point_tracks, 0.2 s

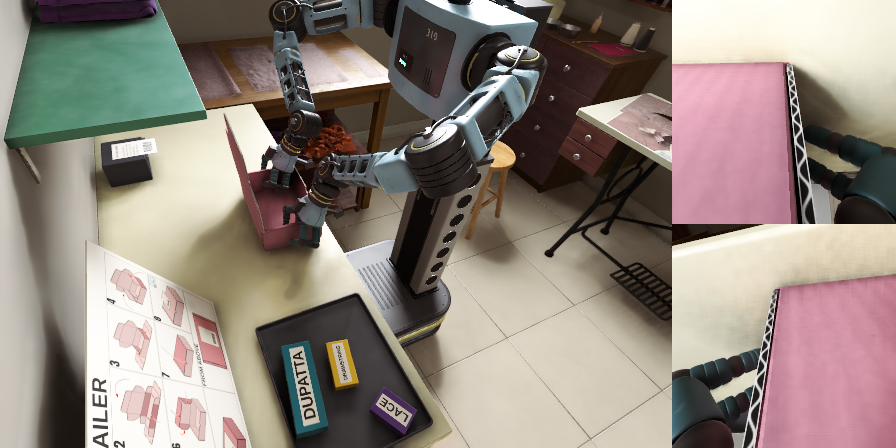R -201 -115 1093, -55 66 51, 27 72 -64, 27, tips 19 -21 109, 19 22 109, -19 22 109, -19 -22 109. L -112 43 947, -52 74 43, 38 65 -66, 31, tips 19 24 109, 19 -24 109, -19 -24 109, -19 24 109. Base. Camera 1517, 7 -70 -71
0: (285.8, 152.3, 1.032)
1: (264.8, 178.3, 1.108)
2: (267.3, 188.8, 1.078)
3: (0.019, -0.021, 0.109)
4: (0.019, 0.022, 0.109)
5: (-0.019, 0.022, 0.109)
6: (-0.019, -0.022, 0.109)
10: (314.1, 203.8, 0.896)
11: (293.9, 247.0, 0.931)
12: (287.7, 233.3, 0.964)
13: (0.019, 0.024, 0.109)
14: (0.019, -0.024, 0.109)
15: (-0.019, -0.024, 0.109)
16: (-0.019, 0.024, 0.109)
base: (0.000, 0.000, 0.000)

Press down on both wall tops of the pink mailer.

0: (286.2, 158.4, 1.049)
1: (263.3, 182.4, 1.122)
2: (265.7, 193.1, 1.092)
3: (0.019, -0.022, 0.109)
6: (-0.019, -0.022, 0.110)
10: (314.6, 208.5, 0.905)
11: (293.1, 251.2, 0.936)
12: (286.9, 237.5, 0.969)
